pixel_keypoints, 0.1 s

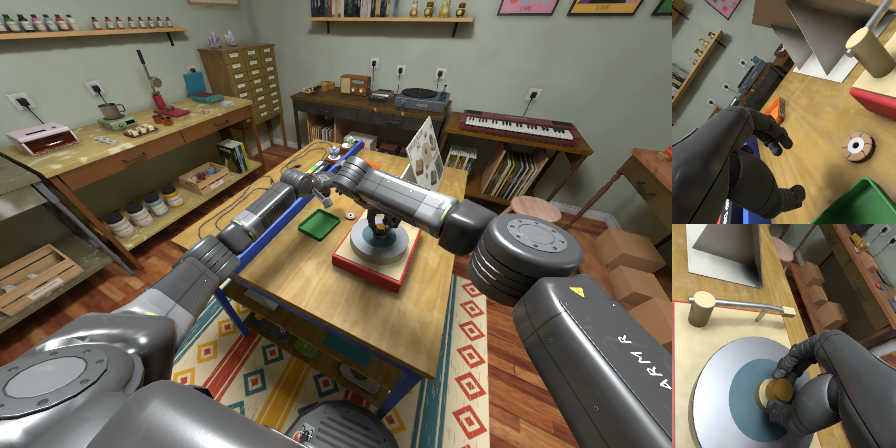R 128 9 645, 0 73 69, 92 -27 28, 21, tips 16 29 124, 24 64 125, 6 66 125, -10 43 56, -22 42 51. L -10 -102 832, 11 40 91, -68 70 -23, 43, tips 15 -18 124, 24 -76 126, 6 -76 125, -10 -40 66, -21 -40 59. Base. Camera 577, 0 -73 -68

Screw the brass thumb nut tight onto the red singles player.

R550452499539505502547501496t500510497i499493498m500493498r500500500l500500500 L492429499492465501501451498t500500500m500500500r500500500l500500499 B500500500
